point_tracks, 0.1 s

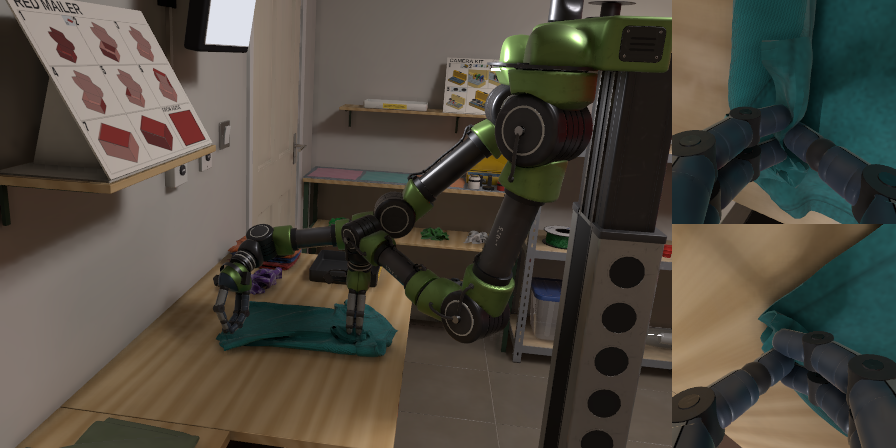R -258 245 1475, -11 96 -24, 62 26 74, 0, tips 0 -3 144, 12 2 146, -12 4 146. L 44 249 1480, -9 99 -6, 5 7 100, 0, tips 0 8 145, 12 -5 146, -12 -4 146. Base. Camera 678, 4 -96 -27
0: (234.8, 276.1, 1.504)
1: (224.0, 325.0, 1.468)
2: (230.3, 326.1, 1.483)
3: (0.000, -0.003, 0.144)
4: (0.012, 0.002, 0.146)
5: (-0.012, 0.004, 0.146)
10: (357.7, 276.8, 1.487)
11: (353.4, 326.4, 1.490)
12: (353.2, 327.3, 1.470)
13: (0.000, 0.008, 0.145)
14: (0.012, -0.005, 0.146)
15: (-0.012, -0.004, 0.146)
base: (0.000, 0.000, 0.000)

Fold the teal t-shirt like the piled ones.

0: (234.9, 276.5, 1.506)
1: (224.1, 325.3, 1.469)
2: (230.4, 326.4, 1.484)
3: (0.000, 0.009, 0.137)
4: (0.012, -0.008, 0.141)
5: (-0.012, -0.006, 0.141)
10: (357.6, 277.5, 1.489)
11: (353.3, 327.0, 1.492)
12: (353.1, 327.9, 1.472)
13: (0.000, -0.013, 0.133)
14: (0.012, 0.012, 0.138)
15: (-0.012, 0.013, 0.138)
